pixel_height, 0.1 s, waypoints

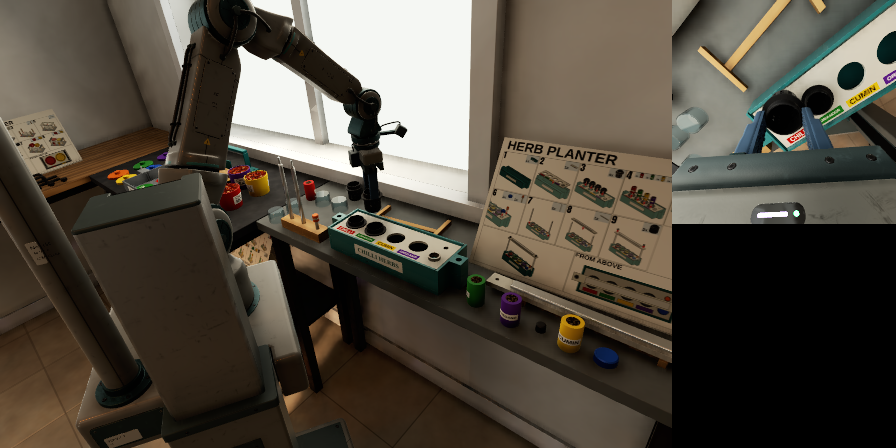R 25 471 966, 0 100 1, 20 1 -98, 42. Base. Camera 624, -7 50 86, 99 14 0

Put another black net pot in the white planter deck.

R385202148500497500491 B500500500
